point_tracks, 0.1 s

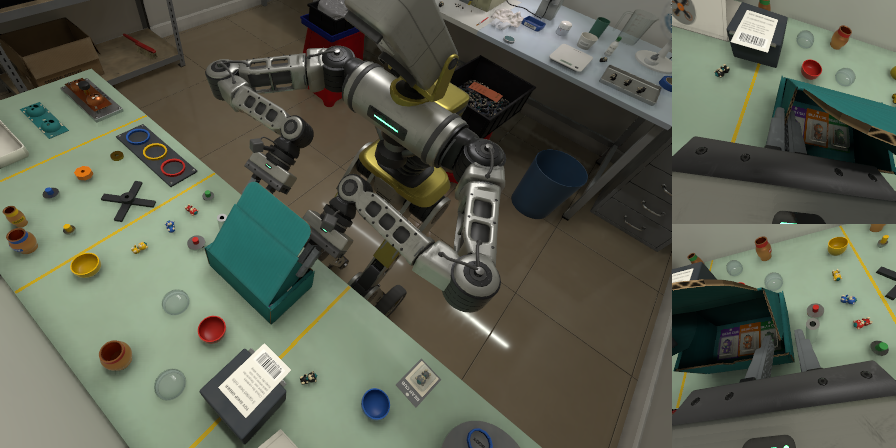R -207 -42 884, -56 82 9, -77 -57 29, 30. L -79 99 809, -58 81 12, -76 -58 29, 2. Base. Camera 833, 13 -59 -80
0: (275.4, 163.0, 0.872)
1: (255.1, 211.2, 0.877)
2: (240.2, 199.5, 0.891)
10: (330.4, 224.1, 0.794)
11: (294.9, 265.7, 0.812)
12: (302.4, 272.0, 0.805)
base: (0.000, 0.000, 0.000)

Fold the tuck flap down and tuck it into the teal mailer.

0: (268.6, 154.2, 0.888)
1: (252.2, 203.1, 0.886)
2: (235.0, 192.8, 0.893)
10: (330.2, 224.3, 0.794)
11: (295.0, 266.1, 0.812)
12: (301.9, 272.0, 0.806)
